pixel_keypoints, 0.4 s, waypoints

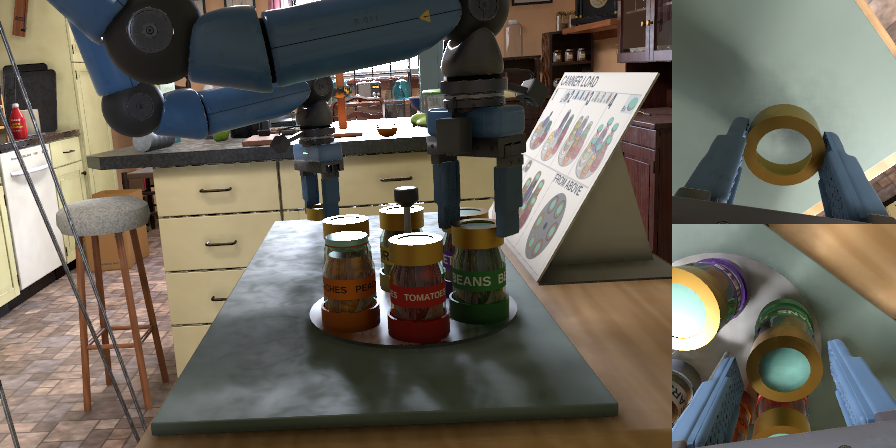R 154 -4 779, 7 98 20, 66 11 -74, 68. L -26 -27 1324, 7 98 20, -56 -13 82, 55. Base. Camera 290, -7 -98 -20

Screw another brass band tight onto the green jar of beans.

R635311496612480455665474539 L481358414469462403504462430 B500500500
